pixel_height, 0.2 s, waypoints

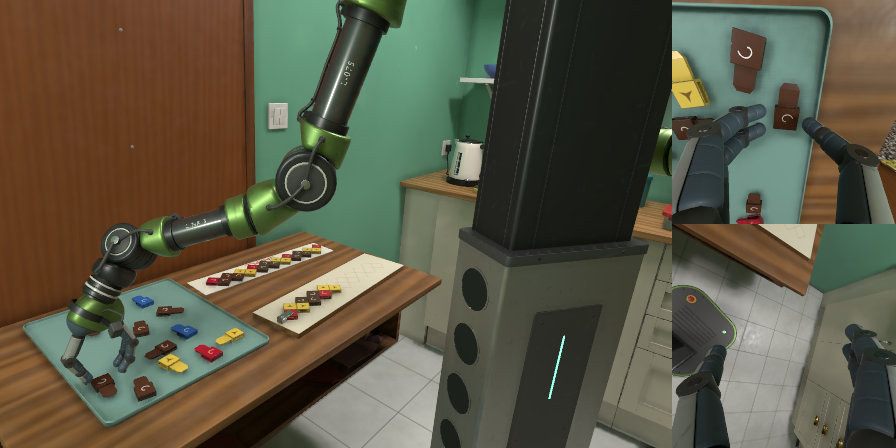R 410 326 981, -17 83 53, 26 -49 84, 126, tips 0 -75 146, 12 74 147, -12 74 147. L -406 526 686, 0 100 0, -70 0 -71, 40, tips 0 29 146, 12 -28 147, -12 -28 146. Base. Camera 570, 1 31 95, 100 -5 0

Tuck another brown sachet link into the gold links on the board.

R501232244500500500500i500500500m500500500 L102369037500502500499t500500500i500500500m500499500 B500500500
